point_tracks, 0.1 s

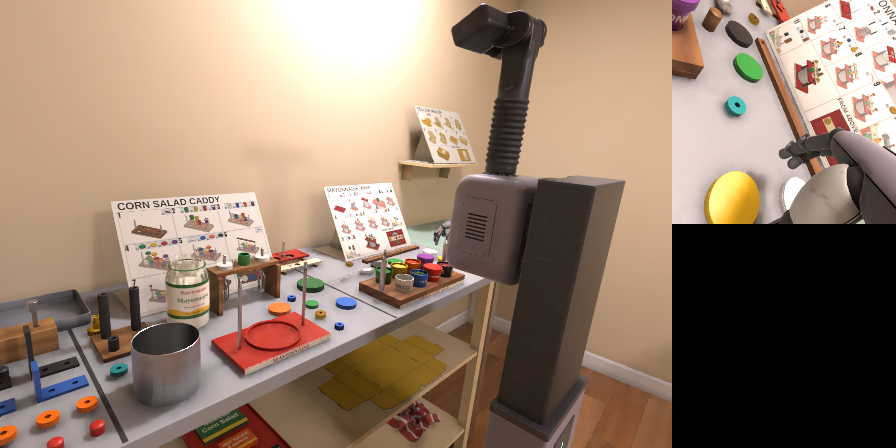R 446 78 1511, -6 97 23, -96 -13 26, 74, tips 12 -4 105, 20 83 106, 5 83 105, -8 34 55. Base. Camera 1317, 6 -97 -23
0: (450.9, 213.2, 1.484)
1: (459.1, 244.3, 1.499)
2: (434.8, 241.0, 1.524)
3: (0.012, -0.004, 0.105)
4: (0.020, 0.083, 0.106)
5: (0.005, 0.083, 0.105)
6: (-0.008, 0.034, 0.055)
base: (0.000, 0.000, 0.000)

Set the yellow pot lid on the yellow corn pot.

0: (450.7, 214.6, 1.484)
1: (459.0, 245.7, 1.499)
2: (434.5, 242.3, 1.524)
4: (0.020, 0.082, 0.105)
5: (0.005, 0.082, 0.105)
